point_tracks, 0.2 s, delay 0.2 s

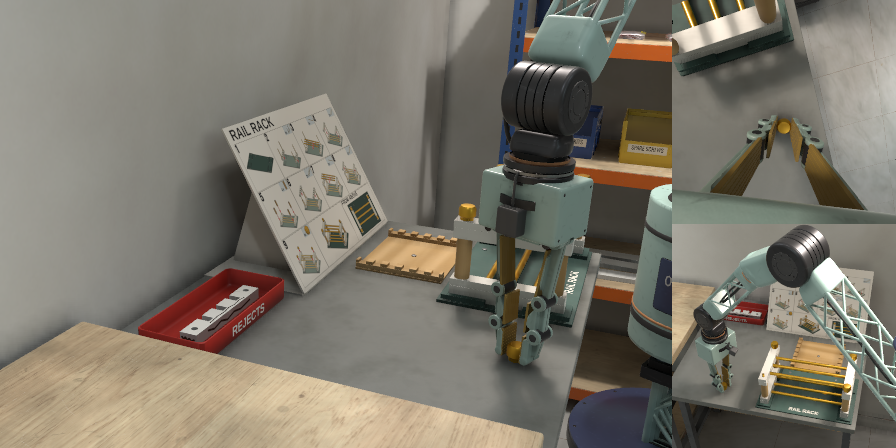R 254 163 1047, -3 95 32, 68 25 -69, 26. Base. Camera 1316, 3 -95 -32
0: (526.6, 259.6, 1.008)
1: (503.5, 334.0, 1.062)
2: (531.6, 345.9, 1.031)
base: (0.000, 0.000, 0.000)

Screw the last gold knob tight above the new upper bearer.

0: (537.2, 219.5, 1.010)
1: (514.4, 298.5, 1.055)
2: (539.7, 303.2, 1.043)
